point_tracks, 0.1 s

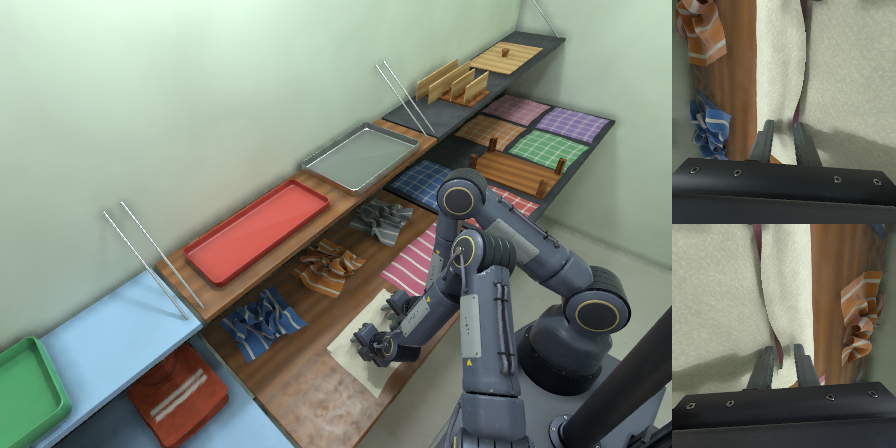R 159 268 1137, -40 26 88, -60 -80 -4, 24. L 64 344 1071, -40 25 88, 60 80 5, 24. Base. Camera 1013, -10 -72 -69
0: (410.1, 308.8, 1.032)
1: (391.6, 316.7, 1.138)
2: (383.0, 305.4, 1.136)
10: (378.3, 344.3, 0.965)
11: (361.7, 348.8, 1.072)
12: (352.6, 336.8, 1.070)
base: (0.000, 0.000, 0.000)

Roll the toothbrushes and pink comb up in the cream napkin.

0: (410.2, 308.8, 1.032)
1: (391.5, 316.8, 1.138)
2: (382.9, 305.4, 1.136)
10: (378.4, 344.4, 0.965)
11: (361.8, 348.8, 1.072)
12: (352.7, 336.8, 1.070)
